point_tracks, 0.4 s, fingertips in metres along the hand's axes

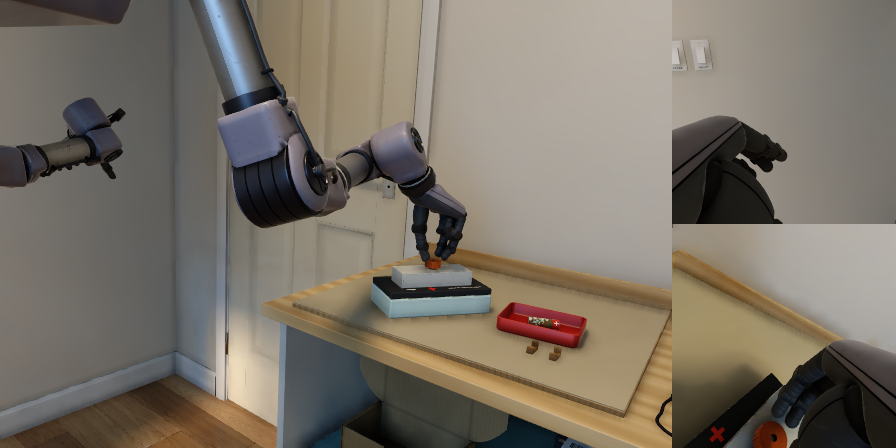R 180 52 985, -3 98 21, 86 -9 51, 25, tips 11 27 124, 22 67 125, 5 67 125, -12 43 56, -28 40 51. L -593 -141 1307, 5 65 76, 85 37 -37, 96, tips 15 12 123, 26 -105 124, 5 -106 125, -16 -106 122, -40 -102 103. Base. Camera 1151, 5 -98 -20
0: (436.5, 186.9, 0.960)
1: (422.7, 252.5, 0.973)
2: (441.1, 249.8, 0.996)
3 thumb: (0.011, 0.027, 0.124)
4 index: (0.022, 0.067, 0.125)
5 middle: (0.005, 0.067, 0.125)
6 ring: (-0.012, 0.043, 0.056)
7 little: (-0.028, 0.040, 0.051)
10: (72.9, 127.3, 1.216)
11: (110.2, 173.5, 1.285)
12: (77.9, 158.1, 1.328)
13 thumb: (0.015, 0.012, 0.123)
14 index: (0.026, -0.105, 0.124)
15 middle: (0.005, -0.106, 0.125)
16 ring: (-0.016, -0.106, 0.122)
17 little: (-0.040, -0.102, 0.103)
base: (0.000, 0.000, 0.000)

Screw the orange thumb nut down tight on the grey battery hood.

0: (408.9, 168.4, 0.929)
1: (407.5, 237.9, 0.951)
2: (432.6, 226.2, 0.980)
3 thumb: (0.014, 0.018, 0.124)
4 index: (0.024, 0.078, 0.125)
5 middle: (0.005, 0.077, 0.126)
6 ring: (-0.012, 0.041, 0.064)
7 little: (-0.028, 0.039, 0.057)
10: (72.8, 127.4, 1.215)
11: (110.1, 173.5, 1.285)
12: (77.8, 158.2, 1.328)
